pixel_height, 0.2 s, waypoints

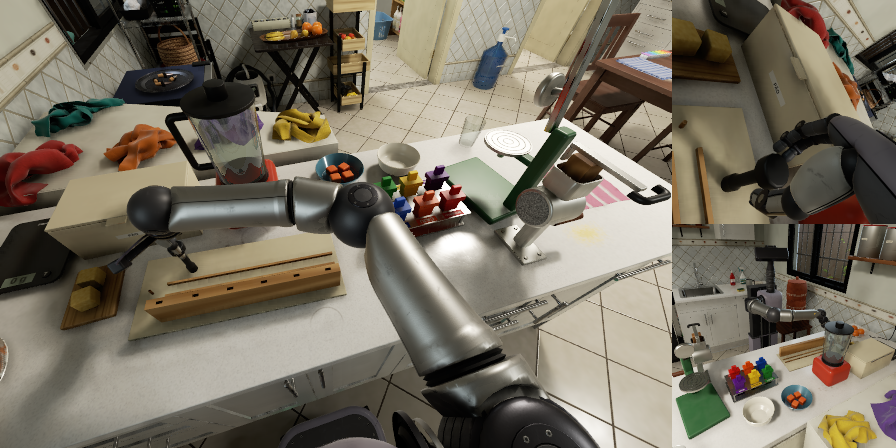R -337 461 318, 0 100 0, -74 0 68, 40, tips 13 13 105, 20 65 105, 5 66 105, -8 34 55. Base. Head -16 50. Camera 564, 0 77 64, 100 0 0

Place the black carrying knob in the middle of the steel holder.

R174246103500500500492t500504500i500495500m500495500r500500500 B500500500
